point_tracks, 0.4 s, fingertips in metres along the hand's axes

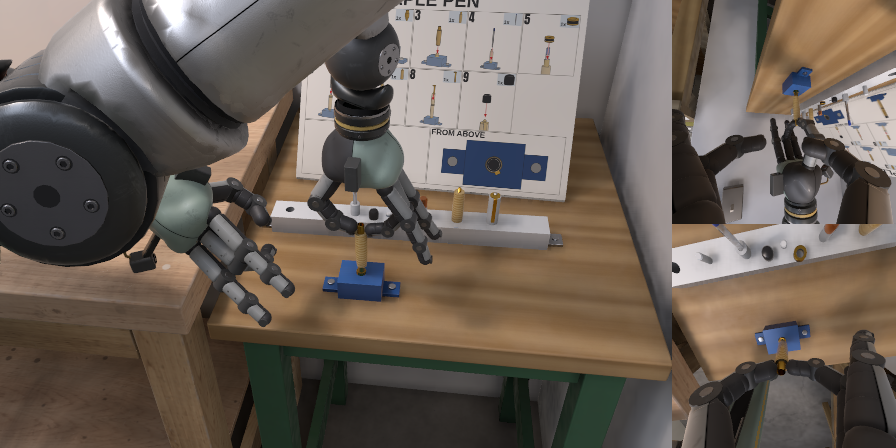R 33 11 790, 3 79 61, 97 12 -21, 8, tips 0 -16 129, 23 84 143, 0 10 131, -23 79 145. L -72 14 725, 82 31 49, -19 -66 73, 36, tips 0 28 129, 23 -103 129, 0 -26 130, -23 -103 129. Base. Camera 1405, -4 -79 -61
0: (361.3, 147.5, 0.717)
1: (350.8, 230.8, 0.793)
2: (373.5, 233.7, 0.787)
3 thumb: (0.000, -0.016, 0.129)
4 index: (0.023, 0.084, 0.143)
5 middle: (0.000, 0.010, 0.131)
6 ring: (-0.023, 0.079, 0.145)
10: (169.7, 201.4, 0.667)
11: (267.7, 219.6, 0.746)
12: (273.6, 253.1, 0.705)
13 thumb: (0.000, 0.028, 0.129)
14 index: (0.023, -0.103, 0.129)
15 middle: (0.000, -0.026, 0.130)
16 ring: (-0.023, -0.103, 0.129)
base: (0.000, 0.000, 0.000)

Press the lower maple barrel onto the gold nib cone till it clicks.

0: (360.6, 148.9, 0.718)
1: (353.7, 232.3, 0.794)
2: (369.7, 234.3, 0.790)
3 thumb: (0.000, -0.006, 0.123)
4 index: (0.023, 0.089, 0.140)
5 middle: (0.000, -0.006, 0.121)
10: (169.3, 201.2, 0.667)
11: (267.3, 219.4, 0.746)
12: (273.1, 252.8, 0.705)
13 thumb: (0.000, 0.027, 0.129)
